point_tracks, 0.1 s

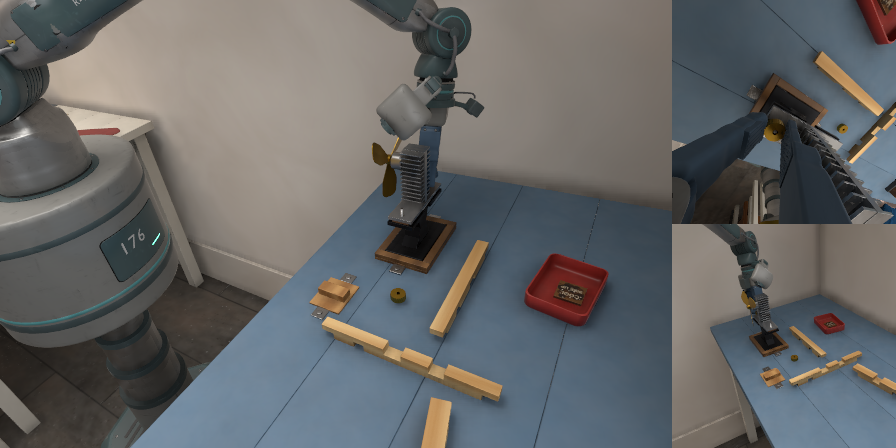R 167 -83 812, -1 92 40, -28 38 -88, 22. Base. Camera 1340, -12 -81 -58
0: (431.9, 112.2, 0.764)
1: (426.4, 175.0, 0.830)
2: (424.2, 181.5, 0.793)
base: (0.000, 0.000, 0.000)

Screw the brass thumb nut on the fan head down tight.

0: (434.6, 112.6, 0.760)
1: (426.7, 175.8, 0.824)
2: (420.8, 179.8, 0.802)
